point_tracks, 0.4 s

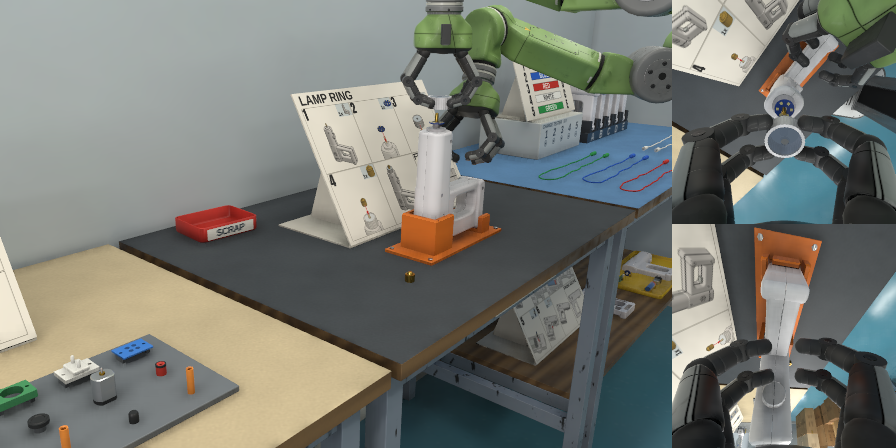R 230 -114 1154, -21 98 -1, 85 17 -50, 22, tips 18 -19 131, 18 19 131, -18 19 131, -18 -19 130. L 171 -193 1046, -1 95 31, 100 2 -5, 23, tips 18 21 131, 18 -19 131, -18 -16 131, -18 18 131. Base. Camera 399, 1 -95 -31
0: (473.3, 97.6, 1.156)
1: (449.4, 159.9, 1.165)
2: (471.1, 162.7, 1.143)
3: (0.018, -0.019, 0.131)
4: (0.018, 0.019, 0.131)
5: (-0.018, 0.019, 0.131)
6: (-0.018, -0.019, 0.130)
10: (442.0, 31.9, 1.009)
11: (450.9, 107.2, 1.045)
12: (424.7, 106.9, 1.047)
13: (0.018, 0.021, 0.131)
14: (0.018, -0.019, 0.131)
15: (-0.018, -0.016, 0.131)
16: (-0.018, 0.018, 0.131)
base: (0.000, 0.000, 0.000)

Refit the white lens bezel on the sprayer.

0: (473.1, 97.7, 1.156)
1: (449.2, 160.0, 1.165)
2: (470.9, 162.8, 1.144)
6: (-0.018, -0.020, 0.131)
10: (439.2, 41.3, 1.032)
11: (443.5, 114.7, 1.068)
12: (426.8, 114.5, 1.070)
13: (0.018, 0.007, 0.123)
14: (0.024, 0.003, 0.117)
15: (-0.012, 0.002, 0.120)
16: (-0.012, -0.003, 0.118)
